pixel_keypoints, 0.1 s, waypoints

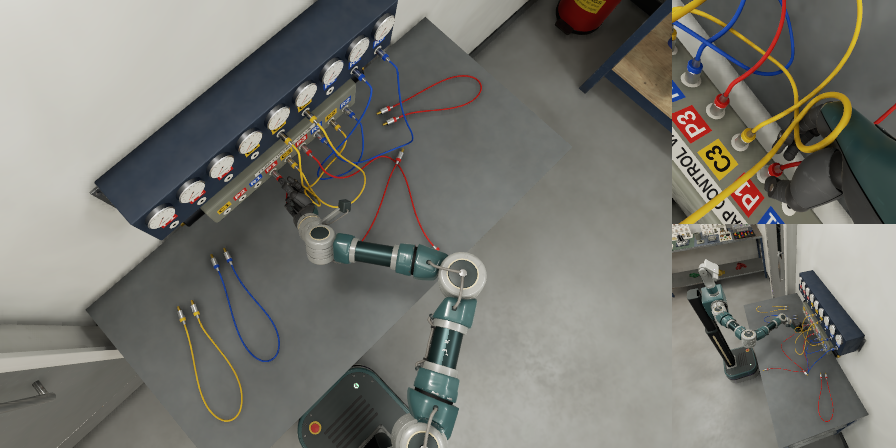R -128 -106 1208, -68 -72 17, 28 -4 96, 24, tips 15 27 125, 24 66 125, 6 67 125, -10 40 66, -22 39 59. Base. Camera 1322, 0 -22 -97

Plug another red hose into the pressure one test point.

R499505462463453458469454466t500500500i500500500m501500500r500500500l500500500 B500500500
